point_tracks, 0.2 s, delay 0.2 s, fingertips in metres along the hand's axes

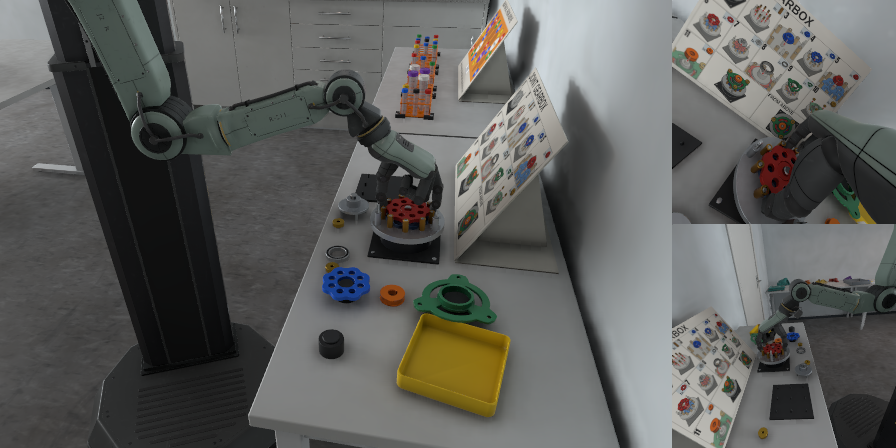R 145 -37 1014, 2 84 54, 98 9 -17, 54, tips 20 6 149, 20 105 150, 8 53 77, -14 50 69. Base. Camera 603, -2 -84 -54
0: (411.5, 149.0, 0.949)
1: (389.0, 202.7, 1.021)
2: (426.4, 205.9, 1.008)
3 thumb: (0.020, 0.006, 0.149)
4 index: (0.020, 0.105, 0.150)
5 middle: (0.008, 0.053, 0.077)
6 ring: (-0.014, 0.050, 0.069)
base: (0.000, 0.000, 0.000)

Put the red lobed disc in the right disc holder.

0: (412.5, 135.2, 0.934)
1: (393.4, 191.0, 1.004)
2: (423.8, 193.5, 0.994)
3 thumb: (0.020, 0.018, 0.149)
4 index: (0.020, 0.094, 0.150)
5 middle: (0.008, 0.054, 0.076)
6 ring: (-0.014, 0.051, 0.067)
